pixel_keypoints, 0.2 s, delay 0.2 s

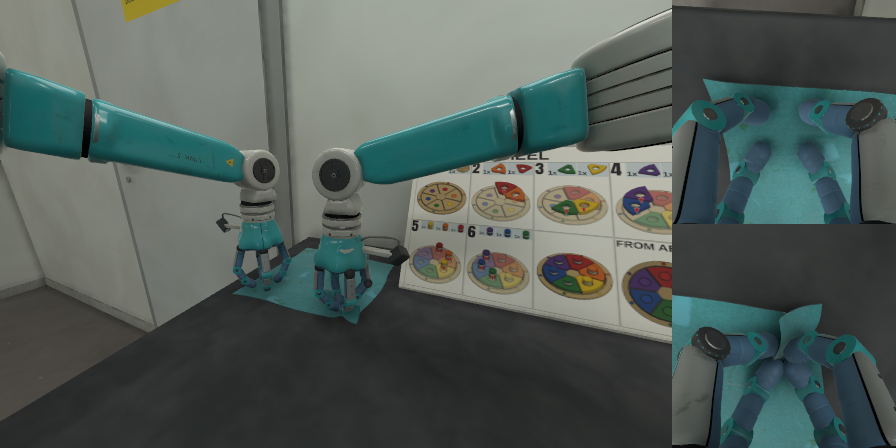R 9 134 374, 0 96 28, -95 9 -30, 10, tips 0 -15 120, 9 0 120, 0 8 120, -9 0 120. L -143 112 449, 0 96 27, -42 -25 87, 32, tips 0 23 122, 22 0 122, 0 -22 122, -23 0 123. Base. Camera 240, 0 -96 -27

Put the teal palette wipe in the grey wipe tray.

R505518501509618497499621505t500511494i484500489m500483490r517500490 L422494499425569515430593480t500511501i512500502m500489502r491500501 B500500500
